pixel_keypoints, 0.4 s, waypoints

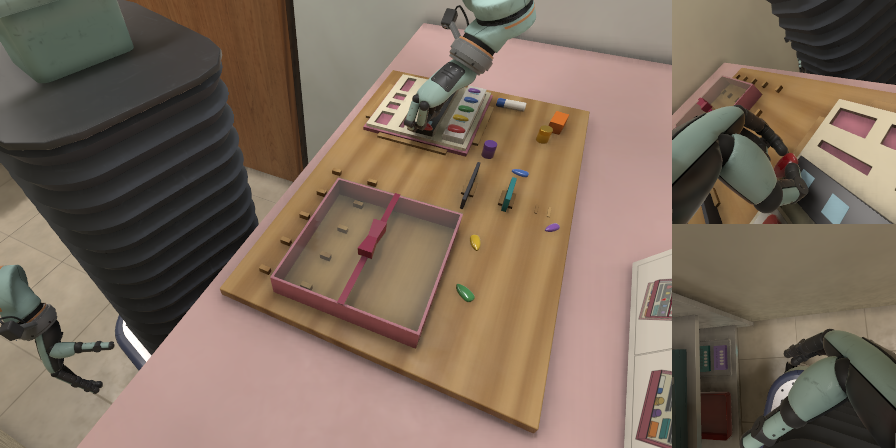R -410 250 738, 89 33 31, -42 85 33, 81, tips 13 -10 103, 18 89 104, 3 90 105. L 139 -160 698, -9 55 83, 72 -54 44, 7, tips 16 -25 91, 15 -50 92, 6 -38 53. Base. Camera 1255, -2 -67 -74

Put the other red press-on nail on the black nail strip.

R189688500273679500259742500t500500500i500500500m500500500 L608254513589345508582352512t499491496i501509496m500500500 B500500500
